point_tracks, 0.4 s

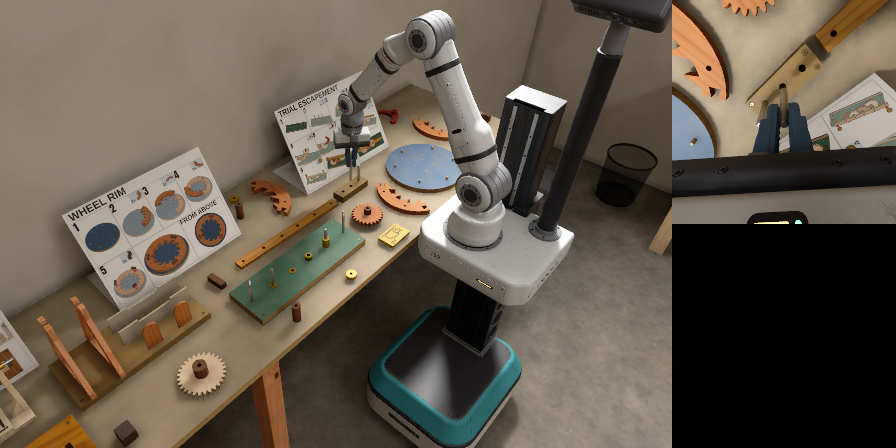R 49 -202 1725, 0 74 67, -99 9 -10, 9. Base. Camera 1113, 0 -74 -67
0: (350.7, 130.3, 1.644)
1: (354.3, 161.2, 1.727)
2: (345.7, 161.9, 1.724)
base: (0.000, 0.000, 0.000)

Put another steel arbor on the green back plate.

0: (341.2, 133.7, 1.572)
1: (343.9, 165.7, 1.655)
2: (337.8, 166.6, 1.652)
base: (0.000, 0.000, -0.001)
